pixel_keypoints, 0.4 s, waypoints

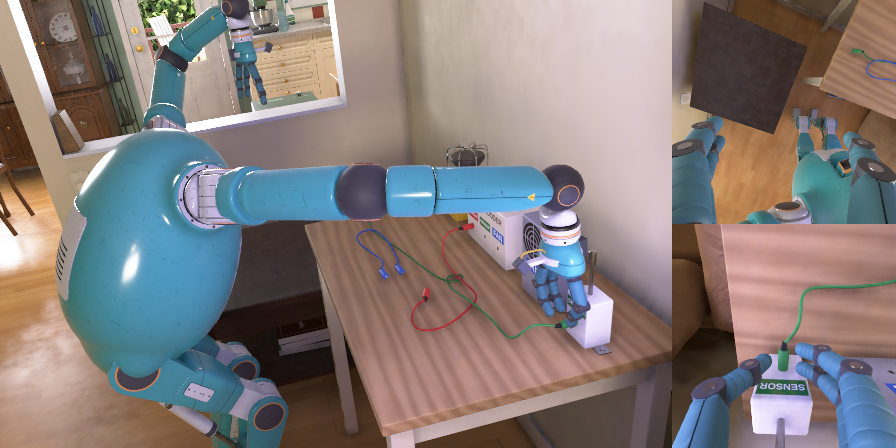R 390 152 971, 19 89 42, -28 -36 89, 25, tips 0 -22 146, 12 20 147, -12 20 146. L -229 -354 1556, 13 90 42, 49 31 -82, 126, tips 0 75 145, 12 -74 147, -12 -74 147. Base. Camera 665, -13 -90 -42

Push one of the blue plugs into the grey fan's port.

R681506508686609506680588507t500500500i500499500m500499500 L408241500 B500500500
